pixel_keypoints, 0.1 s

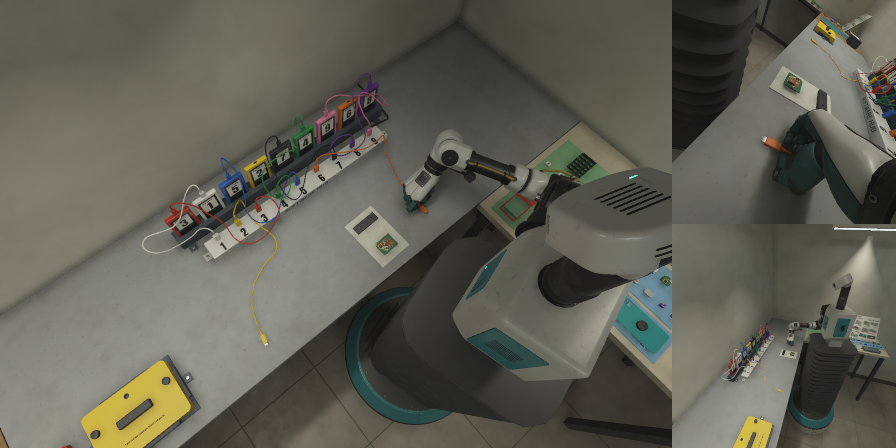R 257 -56 1263, 8 48 88, -78 58 -24, 7, tips 17 31 106, 18 63 108, 7 44 74, -10 41 66, -22 40 59. Base. Camera 1143, 1 -38 -93

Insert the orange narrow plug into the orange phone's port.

R585440501583469500579474502t500505500i500495500m500500500r500500500l500500500 B500500500
